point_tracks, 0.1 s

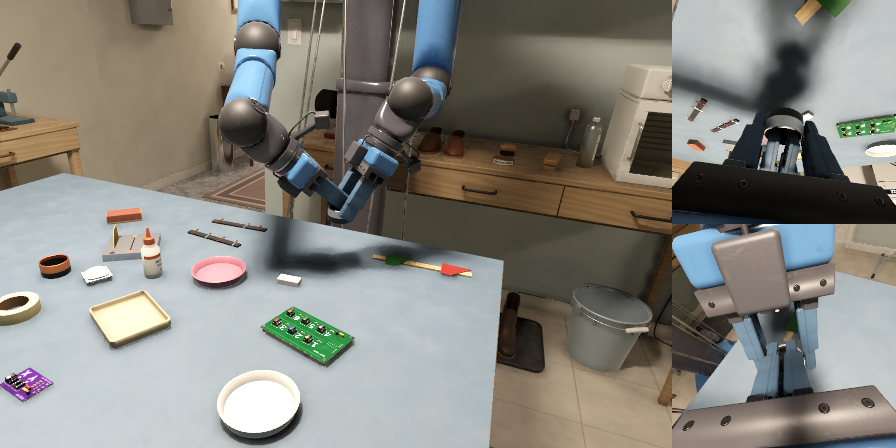R 11 -42 796, 70 53 48, 29 40 -87, 8. L 14 -29 802, -52 83 21, 29 40 -87, 44. Base. Camera 406, 4 -92 -40
0: (291.3, 160.6, 0.739)
1: (338.6, 197.2, 0.808)
2: (343.3, 202.7, 0.784)
10: (377.6, 150.2, 0.778)
11: (347.9, 213.5, 0.775)
12: (337.3, 200.7, 0.830)
base: (0.000, 0.000, 0.000)

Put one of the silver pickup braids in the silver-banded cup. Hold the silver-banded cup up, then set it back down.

0: (288.5, 154.7, 0.733)
1: (336.3, 192.1, 0.803)
2: (341.1, 197.6, 0.778)
10: (377.6, 150.3, 0.777)
11: (347.6, 213.3, 0.776)
12: (337.5, 201.1, 0.829)
